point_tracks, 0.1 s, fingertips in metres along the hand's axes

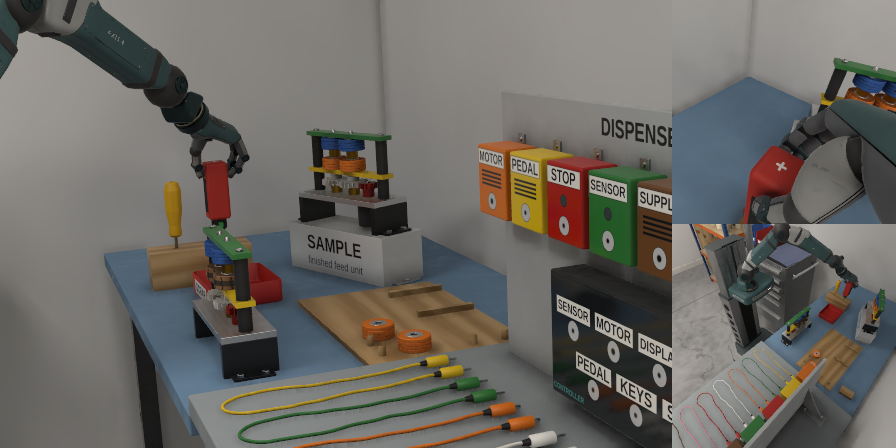R -228 -101 2010, -15 78 60, 89 -15 42, 40, tips 16 21 124, 21 76 125, 4 76 125. Base. Camera 1320, -6 -98 -20
0: (219.1, 115.4, 1.937)
1: (198.2, 171.3, 1.997)
2: (228.5, 167.1, 2.023)
3 thumb: (0.016, 0.021, 0.124)
4 index: (0.021, 0.076, 0.125)
5 middle: (0.004, 0.076, 0.125)
base: (0.000, 0.000, 0.000)

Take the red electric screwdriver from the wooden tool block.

0: (218.6, 115.8, 1.948)
1: (203.1, 174.4, 2.001)
2: (223.9, 170.9, 2.022)
3 thumb: (0.016, 0.029, 0.123)
4 index: (0.021, 0.068, 0.124)
5 middle: (0.004, 0.075, 0.125)
